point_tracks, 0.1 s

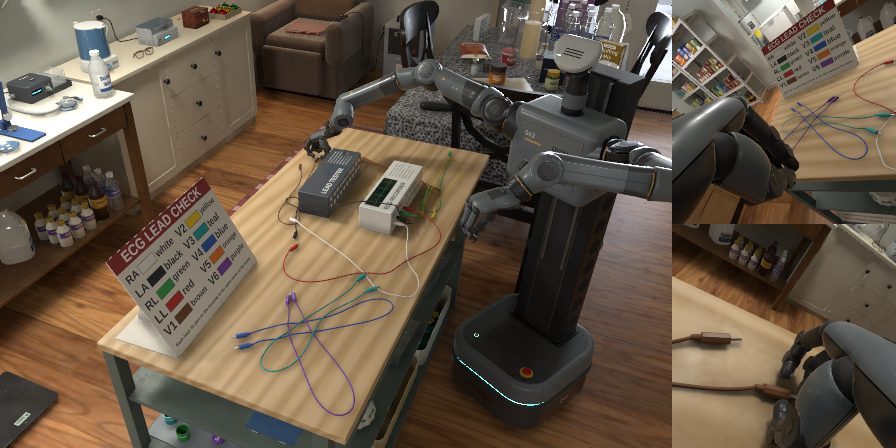R -69 -255 2331, -2 87 50, -78 -33 53, 11, tips 17 27 108, 26 66 109, 6 44 75, -13 40 67. L 327 16 1437, -19 81 55, 98 10 20, 0, tips 15 -42 122, 24 -52 125, 6 -52 125, -13 -52 121. Base. Camera 1129, 0 -82 -57
0: (317.5, 127.9, 2.271)
1: (320.4, 158.3, 2.323)
2: (314.2, 156.1, 2.339)
3: (0.017, 0.027, 0.108)
4: (0.026, 0.066, 0.109)
5: (0.006, 0.044, 0.075)
6: (-0.013, 0.040, 0.067)
10: (488.6, 187.1, 1.372)
11: (475.8, 230.1, 1.439)
12: (468.0, 229.3, 1.435)
13: (0.015, -0.042, 0.122)
14: (0.024, -0.052, 0.125)
15: (0.006, -0.052, 0.125)
16: (-0.013, -0.052, 0.121)
base: (0.000, 0.000, 0.000)

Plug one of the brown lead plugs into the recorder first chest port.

0: (317.5, 129.2, 2.274)
1: (320.3, 159.5, 2.326)
2: (314.2, 157.3, 2.342)
4: (0.026, 0.066, 0.108)
5: (0.006, 0.044, 0.074)
13: (0.016, -0.043, 0.122)
14: (0.024, -0.051, 0.125)
15: (0.006, -0.050, 0.124)
base: (0.000, 0.000, 0.001)
